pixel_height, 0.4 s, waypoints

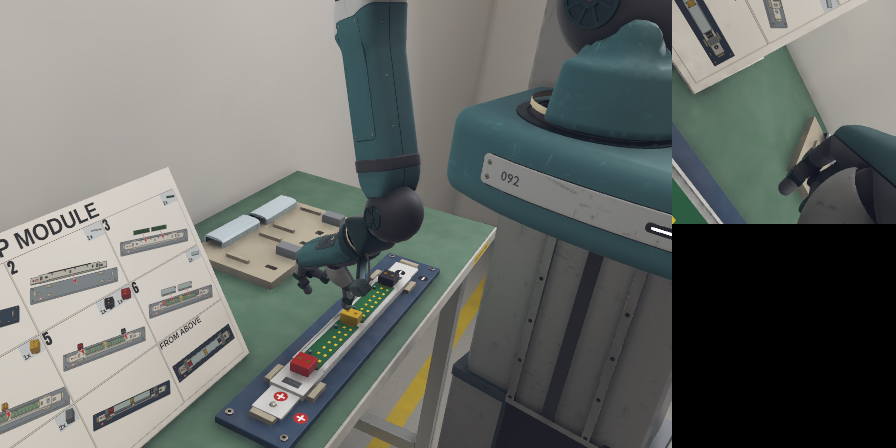R 33 531 854, 16 93 32, -87 -1 49, 36, tips 15 12 124, 16 82 126, 6 44 74. Base. Camera 606, 4 43 90, 100 -9 0

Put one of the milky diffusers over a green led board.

R280249079501500500501t500499500i500501500m500500500 B500500500
